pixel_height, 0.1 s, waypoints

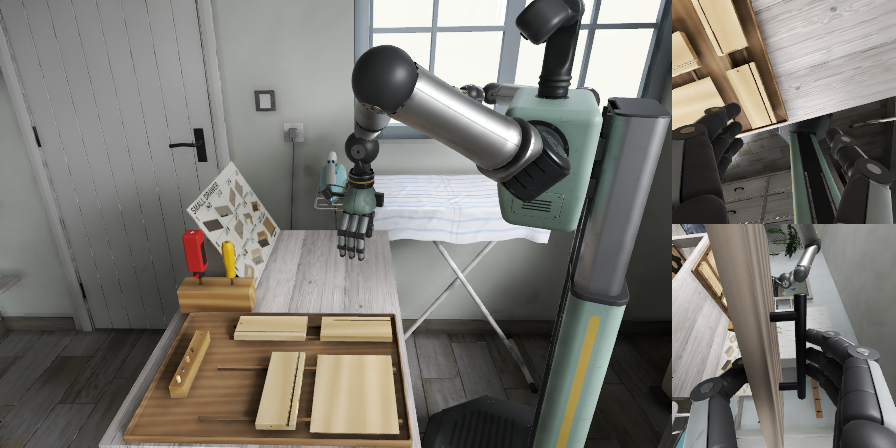R 318 281 1473, -63 2 -77, -1 -100 -1, 47, tips 0 -34 145, 23 31 146, 0 31 146, -23 31 147. L 51 507 986, -1 100 0, 40 1 92, 98, tips 0 58 145, 23 -57 147, 0 -57 147, -23 -57 147. Base. Camera 725, -1 42 91, 100 2 0

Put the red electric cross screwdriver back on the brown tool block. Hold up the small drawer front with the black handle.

R436106444500500500485t500537485i500479494m500479495r500481496 L359241217500499500499t500500500i500500500m500501500r500500500 B504494517
